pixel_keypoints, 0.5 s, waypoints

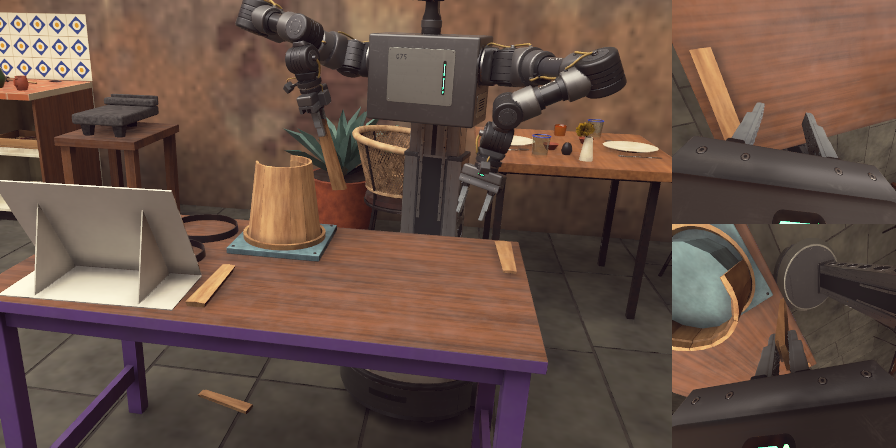R -37 -267 1785, 25 86 44, 40 -51 76, 13. L 365 -32 1686, -27 93 25, -83 -36 44, 54. Base. Camera 1380, 2 -95 -33

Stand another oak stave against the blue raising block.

R450307517451370518450366514 L673451495655513494683517506 B500500500
